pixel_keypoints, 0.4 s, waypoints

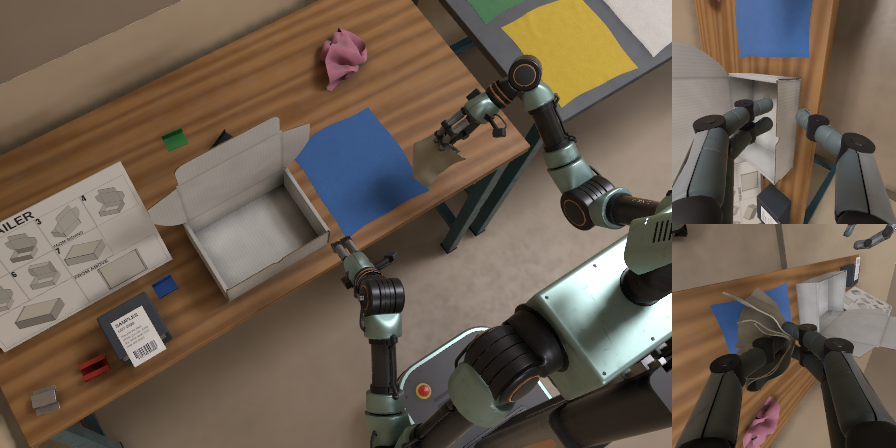R 245 -187 1670, -68 58 44, -57 -5 -82, 0, tips 0 -8 146, 12 5 147, -12 6 147. L 20 69 1591, -28 -29 92, 38 85 38, 23, tips 0 21 145, 12 -19 146, -12 -19 146. Base. Camera 2476, 6 -37 -93

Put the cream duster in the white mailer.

R646325500t500526484i500478488m500480489 L525575500512560501503532499t500500500i500499500m500500500 B517587500
